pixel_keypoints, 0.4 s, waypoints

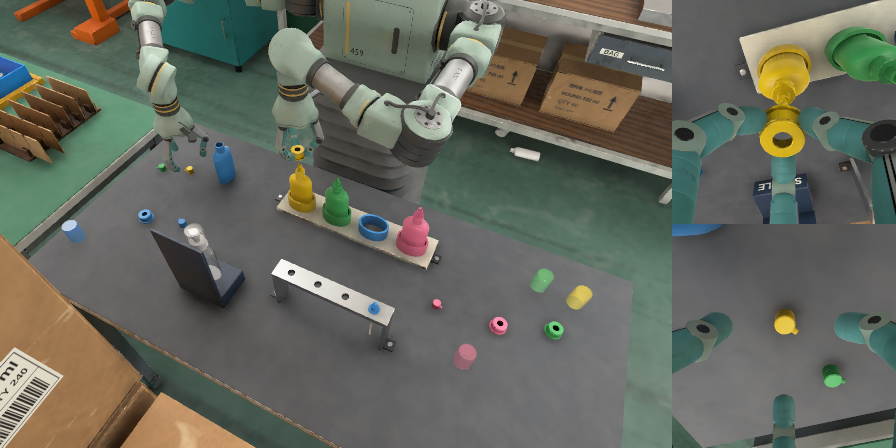R -408 -185 1159, -1 62 78, -96 20 -18, 77, tips 0 -47 147, 40 23 147, -41 23 147. L -86 -168 973, -1 62 78, 99 14 -10, 27, tips 0 20 147, 18 -11 146, -19 -11 146. Base. Camera 861, 1 -62 -79

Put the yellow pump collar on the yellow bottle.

R336343500t500500500i500500500m500500500 L460353547470415543456412542t500498499i498502499m501501499 B500500500
